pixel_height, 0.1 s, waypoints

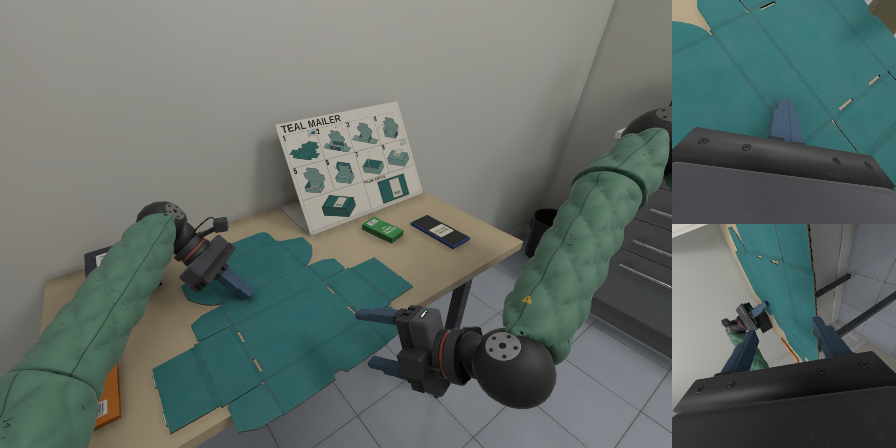R 47 445 351, -74 41 53, 23 90 -38, 76. L -199 486 506, 66 74 -12, -20 1 -98, 0. Base. Camera 504, -1 54 84, 100 2 0

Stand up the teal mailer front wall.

R366341058502497500500 L245294011499500501500 B500500500
